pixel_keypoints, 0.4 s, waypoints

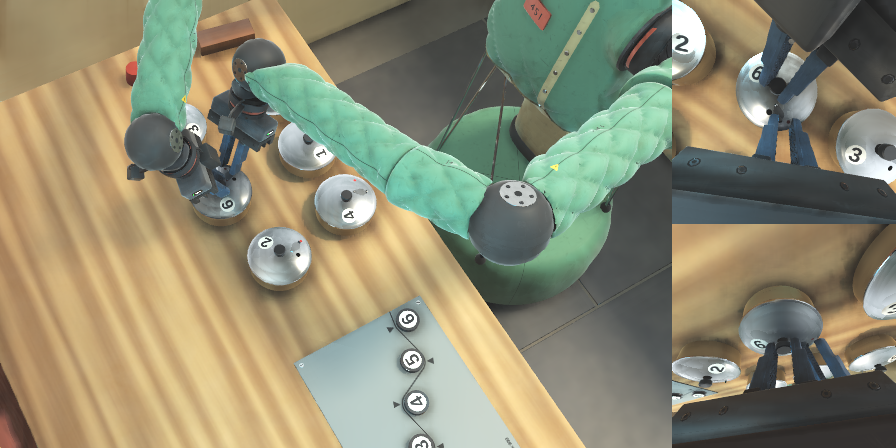R -202 -69 1600, 37 27 89, -34 -85 40, 19. L -187 -107 1631, -30 72 62, -79 -55 26, 16. Camera 1470, 6 -45 -89

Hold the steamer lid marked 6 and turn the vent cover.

R347405500385450501380428499 L406326500383399499396413500
